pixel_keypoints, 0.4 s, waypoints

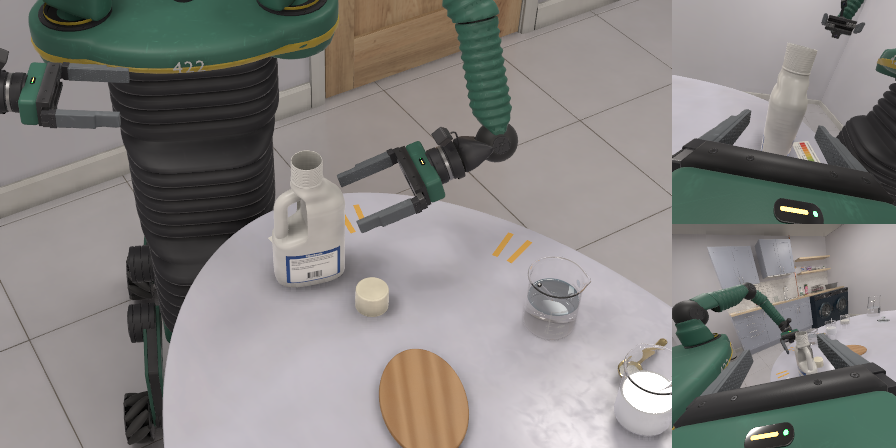R -350 -203 1717, 100 3 7, 3 67 -74, 110. L 32 -39 1828, -92 39 1, -27 -66 70, 110. Base. Camera 1373, 0 -73 -68

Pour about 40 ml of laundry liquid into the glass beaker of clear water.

R206304500287275500277346500 L551460509477466509498540509 B500500500
